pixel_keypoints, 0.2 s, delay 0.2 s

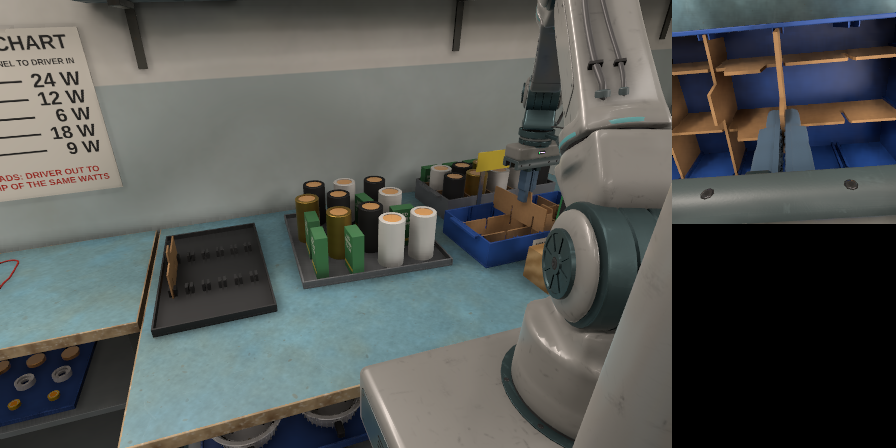R 428 -64 907, 3 90 43, -95 16 -27, 2. Base. Camera 486, -3 -89 -45

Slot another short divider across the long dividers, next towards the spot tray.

R696393506689469507683470509 B500500500
